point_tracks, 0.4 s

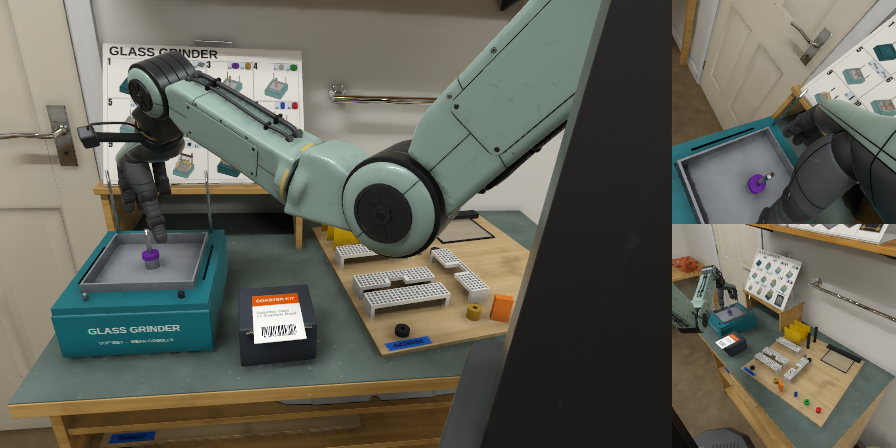R -318 -12 726, -5 90 44, -61 -38 70, 115, tips 20 -13 147, 31 125 149, 8 125 150, -13 48 80. Base. Camera 509, 5 -90 -44
0: (134.7, 146.2, 0.673)
1: (158.7, 231.6, 0.678)
2: (134.6, 202.0, 0.773)
3: (0.020, -0.013, 0.147)
4: (0.031, 0.125, 0.149)
5: (0.008, 0.125, 0.150)
6: (-0.013, 0.048, 0.080)
base: (0.000, 0.000, 0.000)

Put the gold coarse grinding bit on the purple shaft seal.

0: (146.5, 138.6, 0.667)
1: (169.0, 222.7, 0.679)
2: (146.1, 197.4, 0.762)
3: (0.020, 0.000, 0.149)
4: (0.031, 0.113, 0.150)
5: (0.008, 0.115, 0.150)
